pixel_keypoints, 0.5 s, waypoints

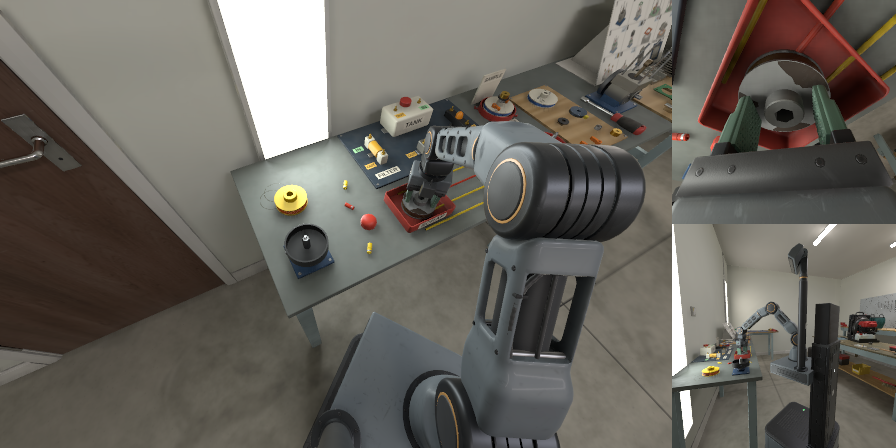R 232 -73 739, 0 53 85, 96 23 -15, 56. Base. Head 27 58. Camera 631, 0 -53 -85

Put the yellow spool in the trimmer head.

R588394451561440458591449458 B500500500
